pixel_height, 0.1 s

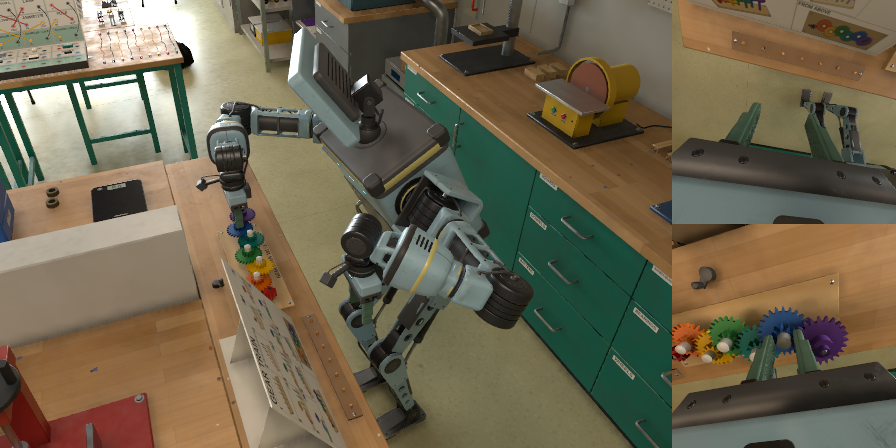R -293 1009 1313, 0 100 0, -36 0 93, 26. L 44 935 892, 0 100 0, -36 0 93, 60. Base. Camera 1131, -1 62 79, 100 1 0

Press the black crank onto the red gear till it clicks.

R235212150500503501500 L359307195
